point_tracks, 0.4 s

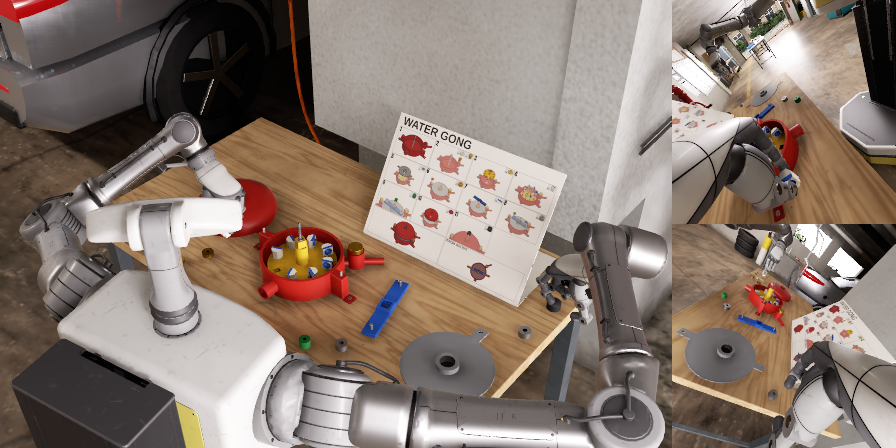R 417 159 1547, 3 78 62, -58 -49 65, 24, tips 15 23 122, 17 78 124, 7 47 80, -11 44 72. L -247 5 1878, 3 78 62, -80 -36 49, 3, tips 16 -38 134, 17 -66 135, 7 -48 73, -10 -44 65. Base. Camera 1273, -3 -78 -62
0: (570.3, 260.1, 1.473)
1: (570.1, 316.0, 1.533)
2: (552.1, 302.8, 1.562)
3: (0.015, 0.023, 0.122)
4: (0.017, 0.078, 0.124)
5: (0.007, 0.047, 0.080)
6: (-0.011, 0.044, 0.072)
10: (218.2, 181.6, 1.803)
11: (220.9, 223.3, 1.884)
12: (228.4, 226.9, 1.873)
13: (0.016, -0.038, 0.134)
14: (0.017, -0.066, 0.135)
15: (0.007, -0.048, 0.073)
16: (-0.010, -0.044, 0.065)
base: (0.000, 0.000, 0.000)

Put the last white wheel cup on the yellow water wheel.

0: (570.8, 260.4, 1.473)
1: (570.4, 316.3, 1.533)
2: (552.4, 303.0, 1.561)
3: (0.014, 0.022, 0.122)
10: (257.9, 197.1, 1.767)
11: (261.1, 238.5, 1.848)
12: (265.3, 243.4, 1.835)
13: (0.016, -0.044, 0.133)
14: (0.017, -0.062, 0.134)
15: (0.007, -0.048, 0.074)
